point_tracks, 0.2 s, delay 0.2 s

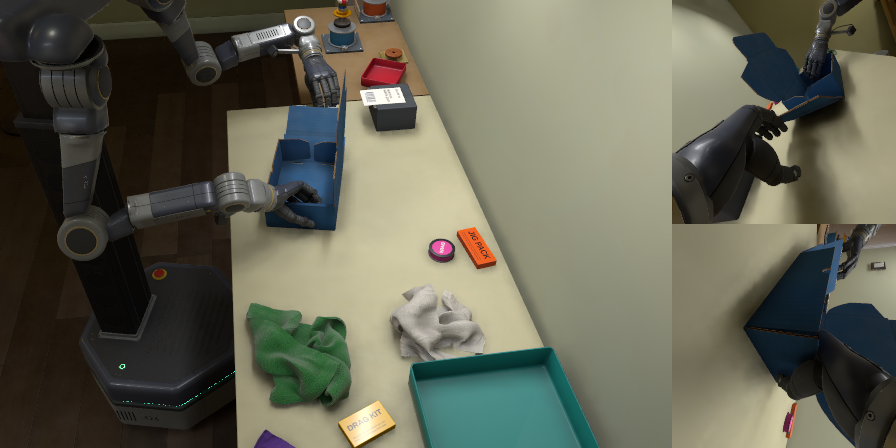R -59 -8 1468, 70 60 39, 15 -66 74, 4, tips 12 37 122, 20 56 124, 5 57 125, -12 57 120, -27 56 109. L -43 -317 1743, 16 95 27, -27 -22 94, 59, tips 15 -10 124, 21 -84 126, 4 -84 125, -12 -84 122, -28 -87 110. Base. Camera 1034, 0 -72 -69
0: (270.4, 187.5, 1.421)
1: (308.2, 223.1, 1.459)
2: (310.1, 216.3, 1.477)
3: (0.012, 0.037, 0.122)
4: (0.020, 0.056, 0.124)
5: (0.005, 0.057, 0.125)
6: (-0.012, 0.057, 0.120)
7: (-0.027, 0.056, 0.109)
10: (311.8, 62.4, 1.711)
11: (315.6, 106.4, 1.780)
12: (322.8, 107.8, 1.706)
13: (0.015, -0.010, 0.124)
14: (0.021, -0.084, 0.126)
15: (0.004, -0.084, 0.125)
16: (-0.012, -0.084, 0.122)
17: (-0.028, -0.087, 0.110)
base: (0.000, 0.000, 0.000)

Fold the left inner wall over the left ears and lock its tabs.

0: (271.2, 191.6, 1.429)
1: (309.2, 226.1, 1.468)
2: (310.7, 220.5, 1.483)
3: (0.018, 0.062, 0.111)
4: (0.020, 0.046, 0.119)
5: (0.005, 0.050, 0.122)
6: (-0.012, 0.056, 0.120)
10: (311.5, 69.8, 1.682)
11: (316.9, 117.0, 1.738)
12: (321.7, 113.2, 1.647)
13: (0.015, -0.003, 0.124)
14: (0.021, -0.091, 0.126)
15: (0.004, -0.092, 0.125)
16: (-0.012, -0.091, 0.122)
17: (-0.027, -0.092, 0.109)
